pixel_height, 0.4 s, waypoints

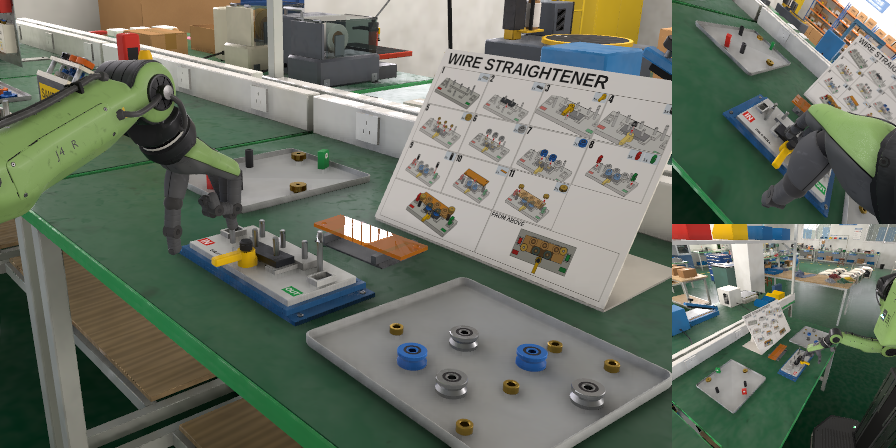R -165 341 874, -1 100 1, 59 0 81, 57, tips 15 -1 124, 15 99 125, 6 44 74, -10 41 66. Base. Camera 423, 0 35 94, 100 -1 0

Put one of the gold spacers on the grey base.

R254237089498527499472t501519482i501479482m500500500r500500500 B500500500
